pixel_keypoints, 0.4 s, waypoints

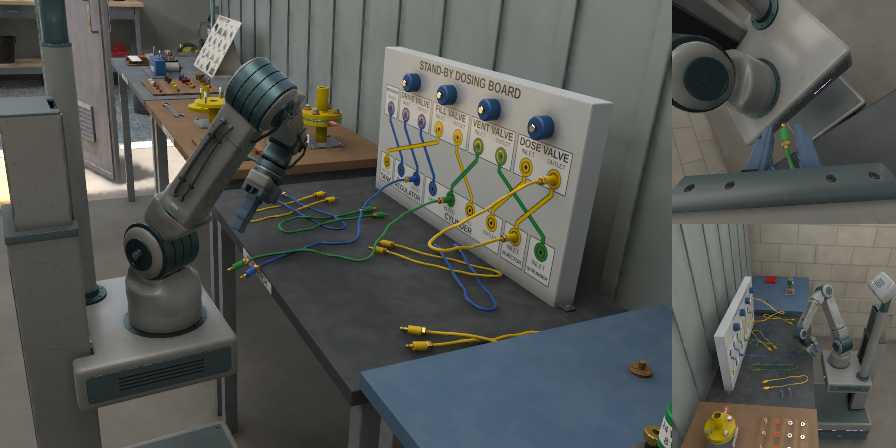R -210 4 1415, -47 88 -7, 7 11 99, 25. Base. Camera 604, 4 -93 -37

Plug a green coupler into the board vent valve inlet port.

R420453498401530493402532493 B500500500
